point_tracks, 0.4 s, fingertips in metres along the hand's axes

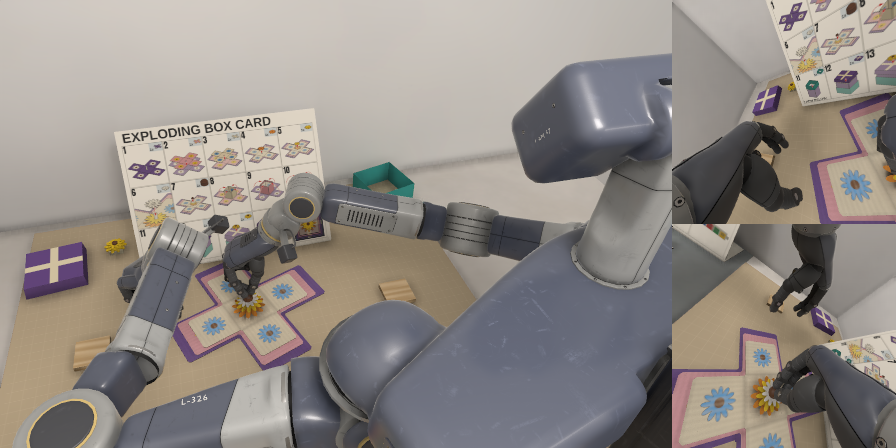R -171 125 1011, -2 77 64, -100 2 -5, 0, tips 15 42 125, 24 53 125, 6 52 126, -10 40 66, -22 39 59. L -311 140 931, -2 77 64, 81 39 -44, 60, tips 15 -9 125, 24 -85 126, 6 -84 125, -10 -40 66, -22 -39 59. Camera 816, 2 -77 -64
0: (240.5, 241.3, 0.935)
1: (251.7, 287.5, 1.012)
2: (241.3, 287.8, 1.011)
3 thumb: (0.015, 0.042, 0.125)
4 index: (0.024, 0.053, 0.125)
5 middle: (0.006, 0.052, 0.126)
6 ring: (-0.010, 0.040, 0.066)
7 little: (-0.022, 0.039, 0.059)
10: (146.6, 252.0, 0.855)
11: (176.0, 311.7, 0.914)
12: (146.4, 291.3, 0.949)
13 thumb: (0.015, -0.009, 0.125)
14 index: (0.024, -0.085, 0.126)
15 middle: (0.006, -0.084, 0.125)
16 ring: (-0.010, -0.040, 0.066)
17 little: (-0.022, -0.039, 0.059)

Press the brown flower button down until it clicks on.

0: (241.1, 243.3, 0.938)
1: (252.2, 289.3, 1.015)
2: (241.8, 289.5, 1.014)
3 thumb: (0.015, 0.047, 0.123)
4 index: (0.023, 0.052, 0.124)
5 middle: (0.006, 0.049, 0.124)
6 ring: (-0.010, 0.040, 0.061)
7 little: (-0.021, 0.039, 0.056)
10: (146.7, 252.0, 0.855)
11: (176.1, 311.7, 0.914)
12: (146.4, 291.2, 0.949)
16 ring: (-0.010, -0.041, 0.065)
17 little: (-0.021, -0.039, 0.059)
